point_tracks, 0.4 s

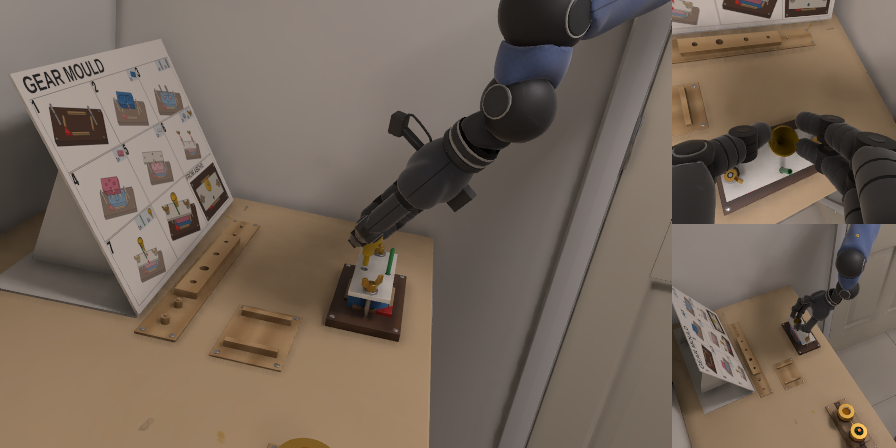R 47 5 832, -54 48 69, 55 -42 72, 24, tips 0 -24 176, 15 21 177, -15 23 179. Base. Camera 1243, 16 -91 -38
0: (428.3, 178.4, 0.749)
1: (361.8, 233.6, 0.816)
2: (378.5, 219.6, 0.848)
3: (0.000, -0.024, 0.176)
4: (0.015, 0.021, 0.177)
5: (-0.015, 0.023, 0.179)
base: (0.000, 0.000, 0.000)

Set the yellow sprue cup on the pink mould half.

0: (427.6, 179.8, 0.749)
1: (363.9, 232.5, 0.821)
2: (375.1, 223.2, 0.842)
3: (0.000, -0.021, 0.176)
4: (0.015, 0.020, 0.178)
5: (-0.015, 0.018, 0.177)
